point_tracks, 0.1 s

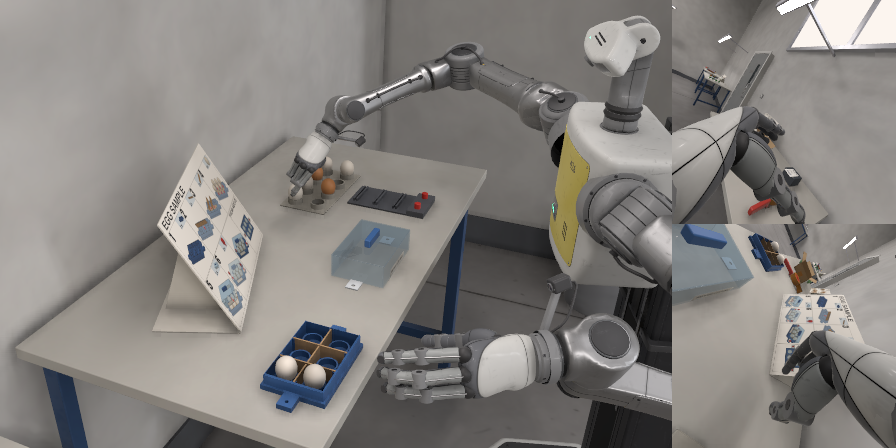R -98 -99 1871, -44 71 55, -35 43 -83, 29, tips 13 19 134, 16 82 135, 7 47 80, -11 43 71. L 94 158 882, -85 0 52, 52 -15 84, 104, tips 9 10 133, 25 -112 135, 7 -113 135, -11 -113 131. Base. Camera 936, 1 -88 -48
0: (317.2, 151.4, 1.805)
1: (301.8, 182.5, 1.892)
2: (294.5, 189.6, 1.851)
3: (0.013, 0.019, 0.134)
4: (0.016, 0.082, 0.135)
5: (0.007, 0.047, 0.080)
6: (-0.011, 0.043, 0.071)
10: (503.8, 358.0, 0.819)
11: (430.1, 334.8, 0.934)
12: (388.0, 364.6, 0.829)
13: (0.009, 0.010, 0.133)
14: (0.025, -0.112, 0.135)
15: (0.007, -0.113, 0.135)
16: (-0.011, -0.113, 0.131)
base: (0.000, 0.000, 0.000)

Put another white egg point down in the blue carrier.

0: (315.0, 144.6, 1.850)
1: (301.1, 174.9, 1.939)
2: (293.0, 181.5, 1.899)
3: (0.014, 0.019, 0.134)
6: (-0.011, 0.044, 0.071)
10: (503.8, 358.0, 0.819)
11: (430.0, 334.8, 0.934)
12: (387.9, 364.7, 0.829)
